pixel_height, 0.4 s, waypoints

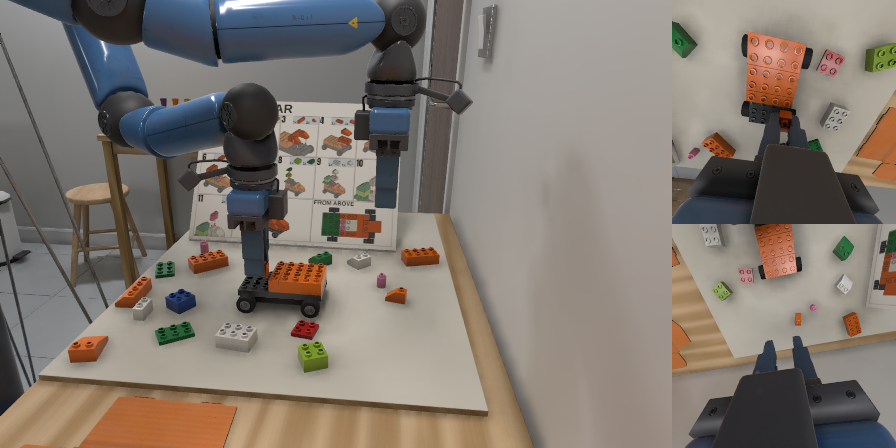R 72 201 636, 0 100 0, 11 0 99, 26. L -114 314 645, 0 100 0, -11 0 -99, 15. Base. Camera 396, 1 36 93, 100 -1 0

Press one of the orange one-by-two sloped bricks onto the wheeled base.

R385194196 L256271069500500499485 B500500500
